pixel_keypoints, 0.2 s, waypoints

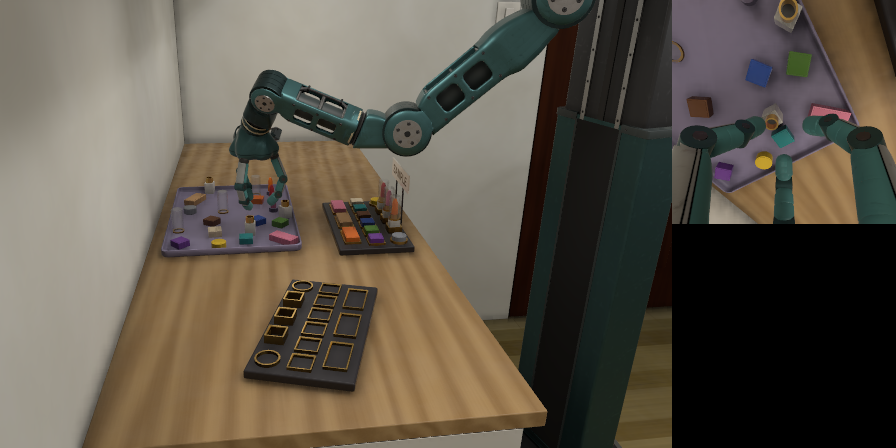R -168 -53 1259, -1 93 37, 59 31 -75, 44, tips 0 -30 152, 26 15 153, -26 15 153. Base. Camera 510, 2 -93 -37

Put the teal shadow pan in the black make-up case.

R409400485404479484417490488t500500500i499500500m501500500 B500500500
